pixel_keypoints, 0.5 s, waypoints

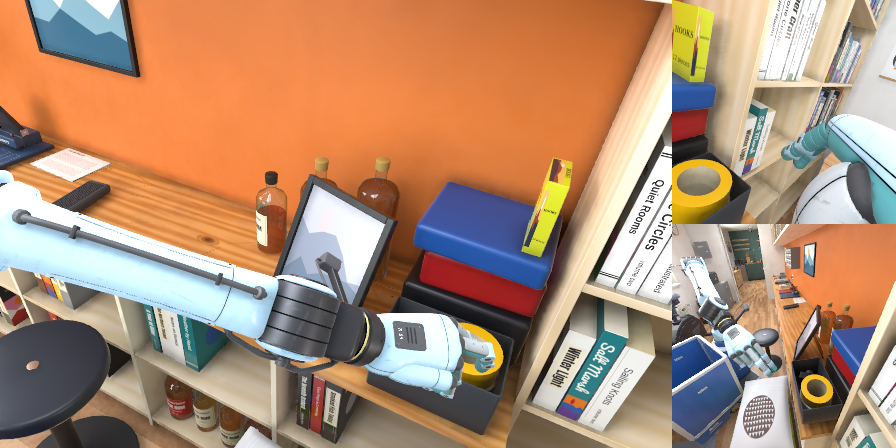R 134 195 651, 25 57 79, 97 -16 -19, 114, tips 18 -13 147, 28 123 149, 8 124 150, -12 48 78, -25 47 71. Camera 784, 7 -82 -57

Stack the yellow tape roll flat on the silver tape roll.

R583655494547711494639698496t500500500i500501500m500500500r500500499l500500499
